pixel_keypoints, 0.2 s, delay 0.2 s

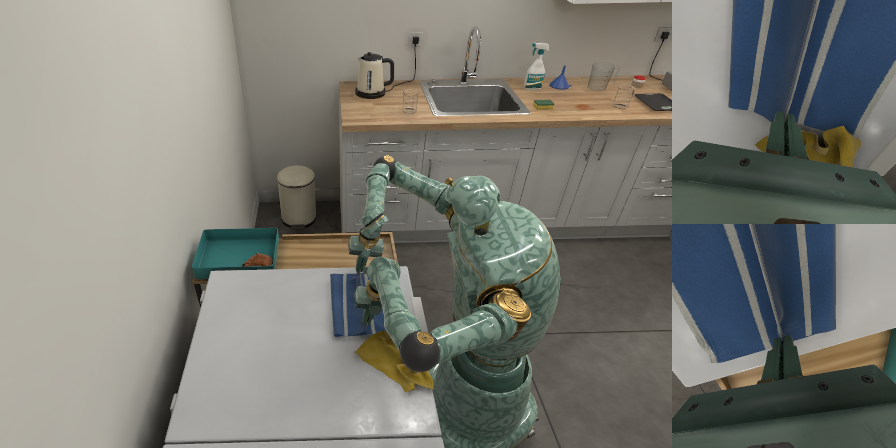R 82 151 1643, -19 78 59, -98 -11 -16, 2. L 95 296 1457, -20 78 59, 98 12 16, 2. Base. Camera 1238, -1 -79 -61

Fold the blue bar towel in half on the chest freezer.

R530524500525564499520563500 L539601500532642499527642500 B490500500
